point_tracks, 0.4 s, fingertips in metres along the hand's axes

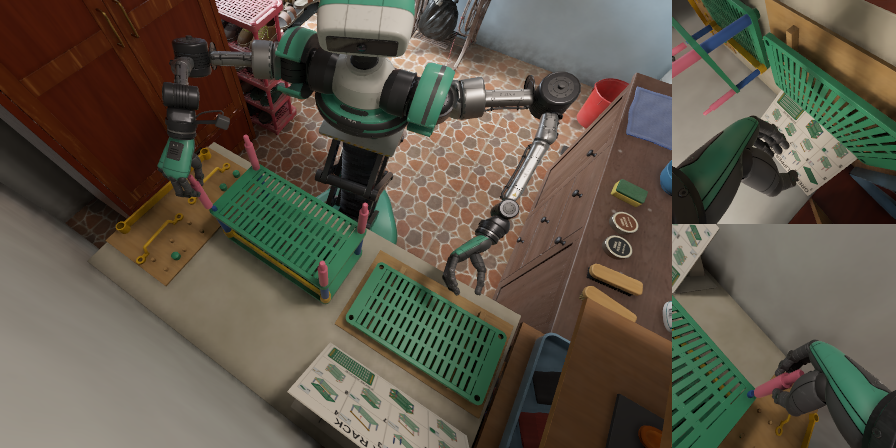R -354 -93 832, -1 47 88, -30 84 -45, 15, tips 15 32 124, 24 62 125, 6 61 125, -10 43 56, -22 42 51. L 330 166 825, -2 96 -28, 94 -8 -33, 34, tips 15 -23 125, 21 -71 125, 4 -71 125, -12 -72 122, -27 -74 109. Base. Camera 1820, 1 -46 -89
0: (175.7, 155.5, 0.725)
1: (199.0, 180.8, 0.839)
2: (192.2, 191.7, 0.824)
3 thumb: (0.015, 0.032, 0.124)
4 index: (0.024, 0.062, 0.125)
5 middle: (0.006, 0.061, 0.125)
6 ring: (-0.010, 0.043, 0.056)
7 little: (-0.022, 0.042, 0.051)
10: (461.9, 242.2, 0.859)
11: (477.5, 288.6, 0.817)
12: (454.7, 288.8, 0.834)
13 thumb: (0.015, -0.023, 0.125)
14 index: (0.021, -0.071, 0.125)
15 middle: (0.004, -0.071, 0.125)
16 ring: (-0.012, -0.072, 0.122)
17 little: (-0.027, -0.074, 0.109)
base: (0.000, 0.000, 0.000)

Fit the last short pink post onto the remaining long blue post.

0: (182.2, 159.2, 0.742)
1: (203.4, 185.7, 0.853)
2: (199.5, 192.0, 0.844)
3 thumb: (0.018, 0.052, 0.117)
4 index: (0.022, 0.051, 0.121)
5 middle: (0.006, 0.052, 0.121)
6 ring: (-0.010, 0.044, 0.055)
7 little: (-0.021, 0.042, 0.051)
10: (461.8, 242.3, 0.859)
11: (477.4, 288.7, 0.817)
12: (454.7, 288.9, 0.834)
14 index: (0.021, -0.072, 0.125)
16 ring: (-0.012, -0.071, 0.122)
